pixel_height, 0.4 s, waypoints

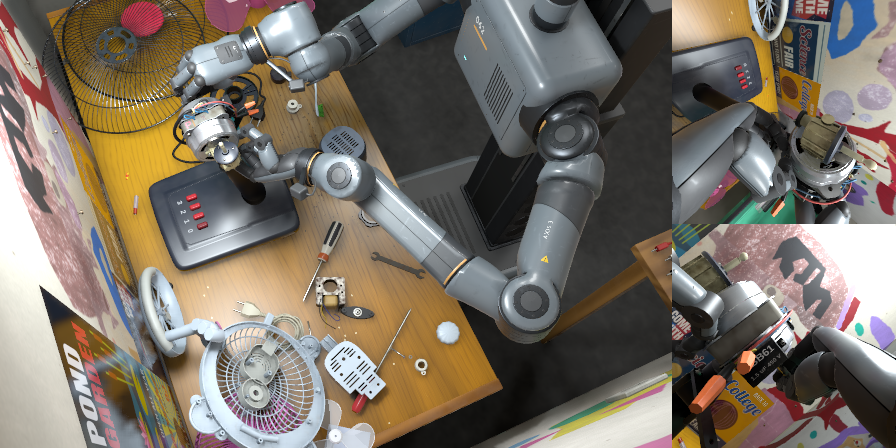R -221 994 639, -63 77 -11, -65 -61 -45, 0, tips 15 45 121, 24 50 124, 6 49 121, -14 43 56. L -140 1011 576, -74 -29 61, 43 -90 10, 3, tips 18 -31 108, 25 -57 109, 6 -44 66, -13 -42 58. Base. Camera 1384, 3 93 38, 100 -4 0

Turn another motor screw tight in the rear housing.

R188096393500500500501t506528484i499482491m500491495r500499500 L233134373513495484505t499501500i501496500m500500509r500502509 B500500500
